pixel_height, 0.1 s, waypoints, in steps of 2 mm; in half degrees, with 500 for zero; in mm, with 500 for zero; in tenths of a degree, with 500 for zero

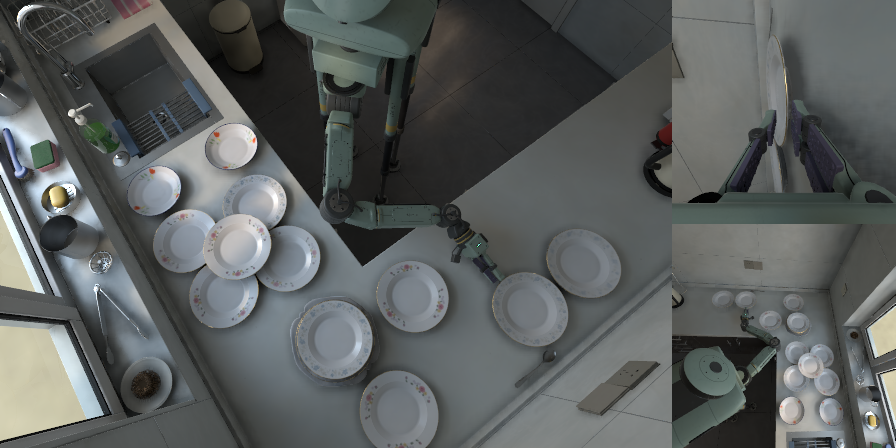R 457 1215 235, 63 26 -73, -17 97 19, 19. Base. Camera 2053, -4 95 32, 100 5 0

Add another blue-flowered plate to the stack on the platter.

R499278415501500499500 B500500500
